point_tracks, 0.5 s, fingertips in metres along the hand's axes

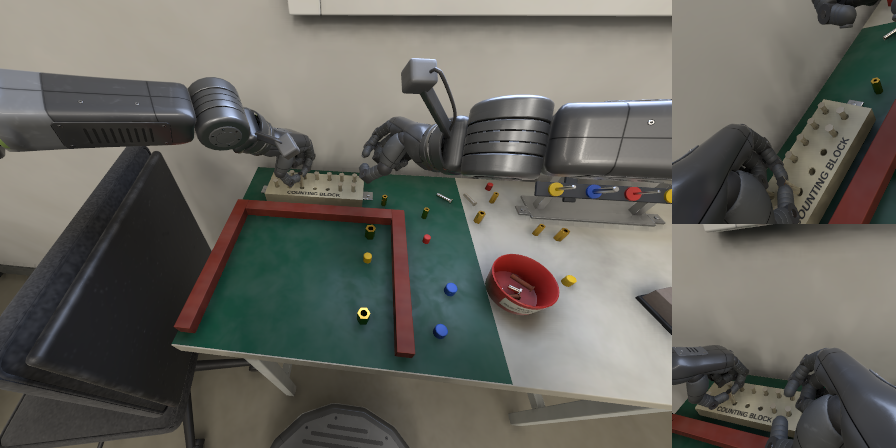R 43 -100 439, -65 36 67, 16 -79 59, 12, tips 18 28 106, 18 66 108, 7 44 74, -10 40 66, -22 39 59. L -75 -97 552, 7 60 80, -56 69 -46, 0, tips 18 -35 106, 19 -53 108, 6 -44 63, -10 -42 56, -22 -41 51. Base. Camera 407, -2 -65 -76
0: (422.6, 119.2, 0.359)
1: (359.5, 170.3, 0.430)
2: (361.4, 157.9, 0.448)
3 thumb: (0.018, 0.028, 0.106)
4 index: (0.018, 0.066, 0.108)
5 middle: (0.007, 0.044, 0.074)
6 ring: (-0.010, 0.040, 0.066)
7 little: (-0.022, 0.039, 0.059)
10: (287.7, 127.2, 0.456)
11: (296.7, 180.4, 0.548)
12: (302.6, 174.7, 0.557)
13 thumb: (0.018, -0.035, 0.106)
14 index: (0.019, -0.053, 0.108)
15 middle: (0.006, -0.044, 0.063)
16 ring: (-0.010, -0.042, 0.056)
17 little: (-0.022, -0.041, 0.051)
base: (0.000, 0.000, 0.000)

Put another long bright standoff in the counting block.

0: (474.3, 129.1, 0.330)
1: (406.5, 186.7, 0.412)
2: (407.5, 175.5, 0.428)
3 thumb: (0.018, 0.031, 0.106)
4 index: (0.018, 0.063, 0.107)
5 middle: (0.007, 0.044, 0.073)
6 ring: (-0.010, 0.040, 0.065)
7 little: (-0.021, 0.039, 0.059)
10: (286.9, 133.7, 0.470)
11: (297.4, 185.3, 0.560)
12: (303.1, 179.6, 0.569)
13 thumb: (0.018, -0.038, 0.104)
14 index: (0.019, -0.051, 0.106)
16 ring: (-0.011, -0.043, 0.056)
17 little: (-0.021, -0.041, 0.051)
